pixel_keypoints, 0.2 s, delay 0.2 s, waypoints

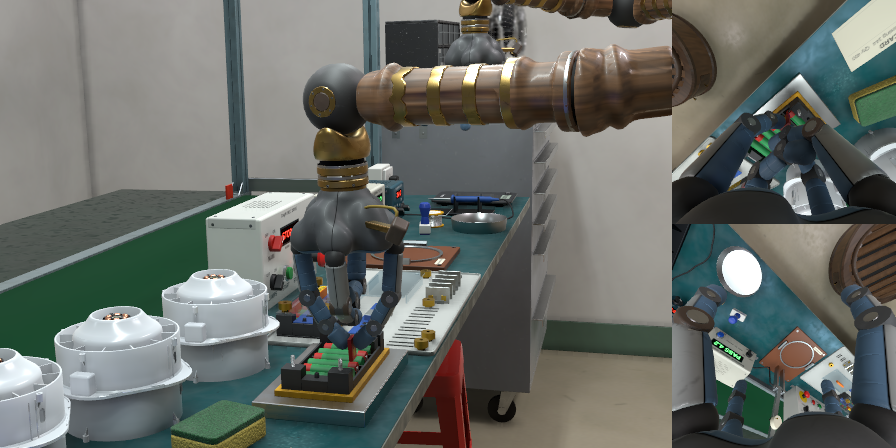R 299 -227 1976, 3 98 19, -32 18 -93, 195, tips 0 -110 179, 109 0 179, 0 109 179, -109 0 179. L 19 134 1106, 6 98 19, -24 20 -95, 0, tips 0 -16 153, 10 0 178, 0 25 112, -10 -1 179. Base. Camera 426, -3 -98 -18

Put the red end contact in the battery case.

R637257500645336500628348500t500500500m500500500r500500500 L509536499512684498516677498t500498500i493500496m500501501r507500497 B500501500
